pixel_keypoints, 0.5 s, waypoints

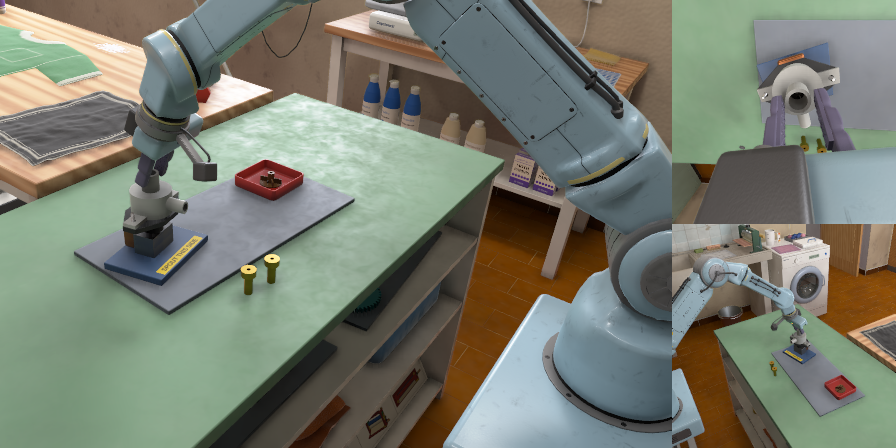R -268 -68 910, -41 69 59, 40 -45 80, 30. Base. Camera 586, 9 -85 -52

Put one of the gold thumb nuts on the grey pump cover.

R373326487354459471357432475 B500500500
